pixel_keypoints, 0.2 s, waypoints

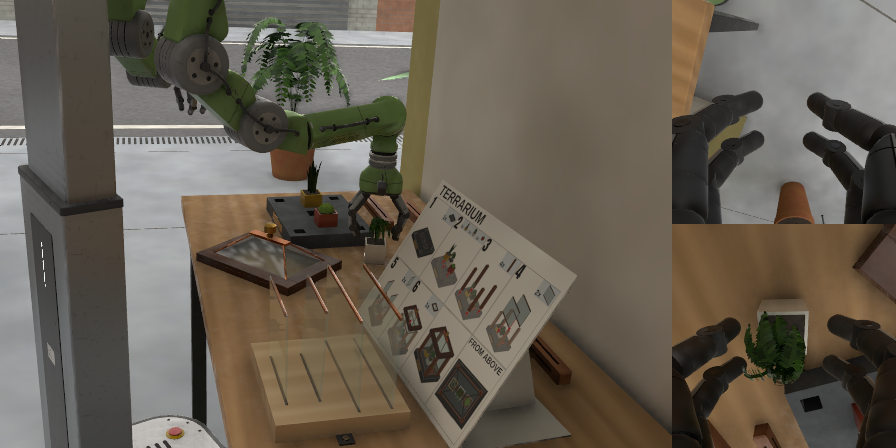R 89 15 1658, -7 93 35, -100 -7 -1, 66, tips 18 -41 146, 18 42 146, -18 41 146, -18 -41 146. L -399 -323 2094, -6 93 35, -62 -31 72, 33, tips 18 25 146, 18 -24 147, -18 -24 147, -18 25 147. Base. Camera 672, 6 -93 -36

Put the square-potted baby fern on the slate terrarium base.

R543449505560527506518524506t500500500i500500500m500500500r500500500 L356260500351322501362328499t500501500i500500500m500500500r500500500 B500500500
